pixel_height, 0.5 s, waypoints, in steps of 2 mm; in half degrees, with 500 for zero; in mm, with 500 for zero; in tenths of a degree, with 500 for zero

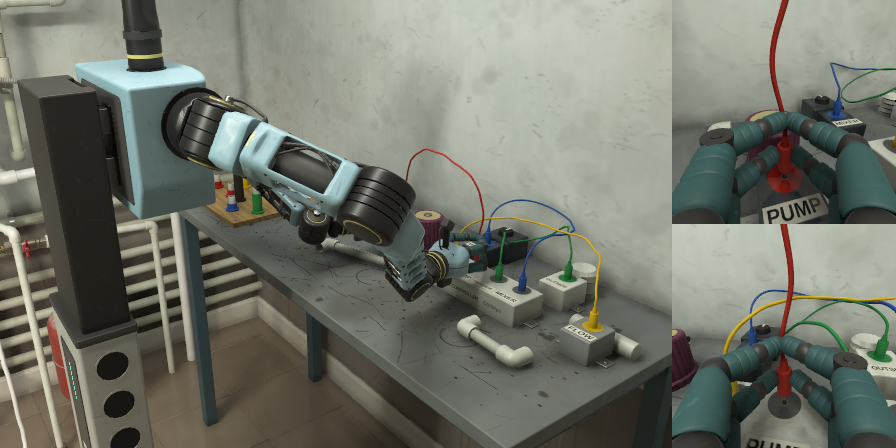R 284 558 1232, 72 3 70, 70 0 -72, 0, tips 18 -6 127, 19 4 127, -19 12 131, -19 -12 131. L 151 560 1418, 94 4 33, 33 1 -94, 0, tips 18 6 128, 19 -4 127, -19 -11 130, -19 13 130. Base. Camera 1511, -1 38 93, 100 2 0

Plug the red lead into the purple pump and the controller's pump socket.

R475256464500500500500t500523485i500467472m500457465r500543465 L403223465500500500500t500478485i500532473m500541466r500457467
